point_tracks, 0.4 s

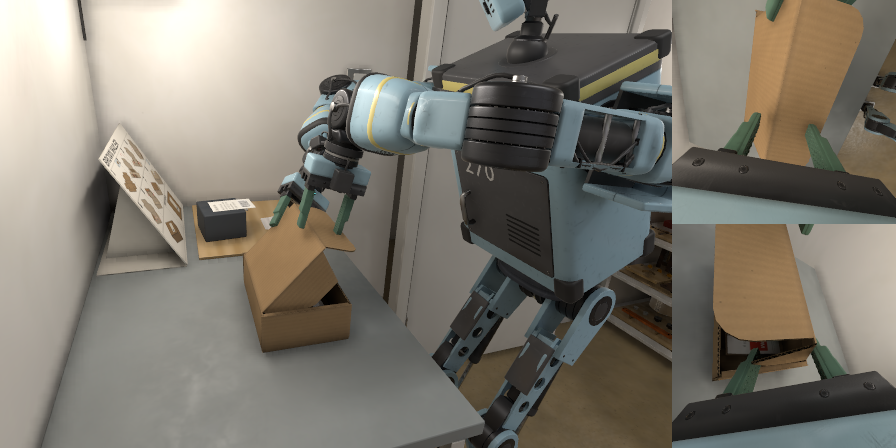R -104 16 941, -33 79 -51, -64 -59 -50, 65. L -28 0 806, -29 91 28, 90 16 40, 63. Base. Camera 1301, 5 -92 -38
0: (307.0, 188.4, 1.002)
1: (300.0, 241.4, 0.962)
2: (272.8, 218.7, 0.920)
10: (338.9, 161.3, 0.772)
11: (339.9, 226.7, 0.823)
12: (298.8, 219.3, 0.789)
base: (0.000, 0.000, 0.000)

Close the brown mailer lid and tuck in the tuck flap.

0: (307.0, 188.4, 1.001)
1: (299.3, 240.4, 0.959)
2: (275.0, 220.8, 0.922)
10: (332.0, 176.2, 0.779)
11: (326.0, 239.6, 0.823)
12: (295.8, 233.4, 0.798)
